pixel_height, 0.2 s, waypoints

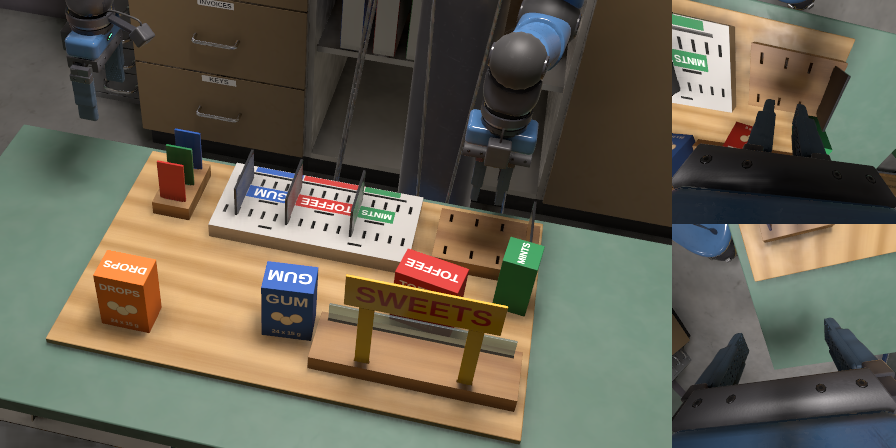R -321 924 1225, 0 100 0, -23 0 -97, 94. L 268 941 1047, -3 100 -4, 98 2 -22, 24. Base. Camera 1078, 3 70 72, 100 -5 0

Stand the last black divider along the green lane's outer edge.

R101092154 L521198134500500498500 B500500500
